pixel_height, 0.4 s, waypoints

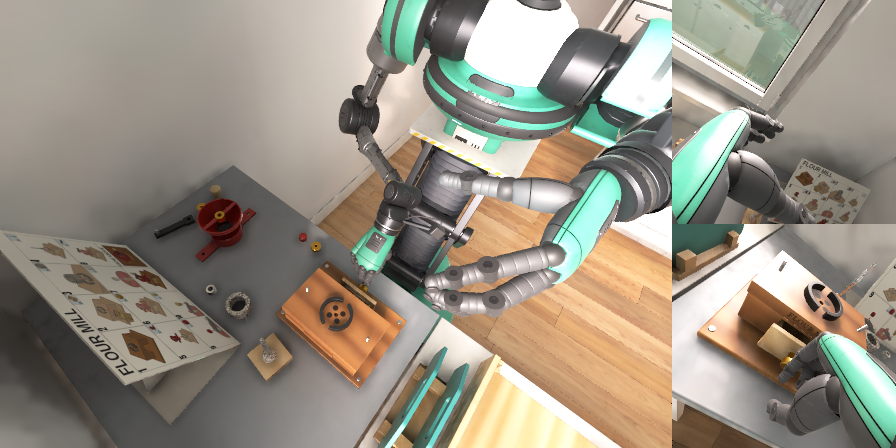R 126 730 352, 6 100 -4, -63 0 -78, 12, tips 15 28 124, 15 66 125, 6 44 74, -10 40 66, -22 39 59. L 111 240 165, -90 35 25, 25 -4 97, 96, tips 15 12 123, 21 -106 124, 4 -106 125, -13 -107 122, -28 -104 102. Base. Camera 775, 4 82 57, 100 -5 0

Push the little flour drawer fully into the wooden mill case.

R366281045500500500501t500500500i500500500m500500500r500500500l500500499 L446227535 B500500500
